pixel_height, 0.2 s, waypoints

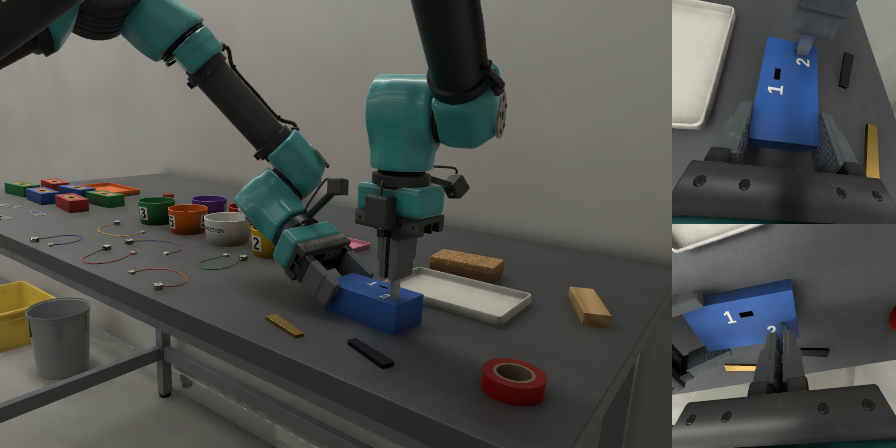R 81 196 641, 0 100 0, 74 0 -68, 4. L 21 246 713, 65 47 -60, -68 0 -74, 60. Camera 278, 1 22 98, 100 -3 0

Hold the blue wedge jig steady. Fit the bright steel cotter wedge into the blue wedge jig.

R394275070500500500496 L344283032500500500490
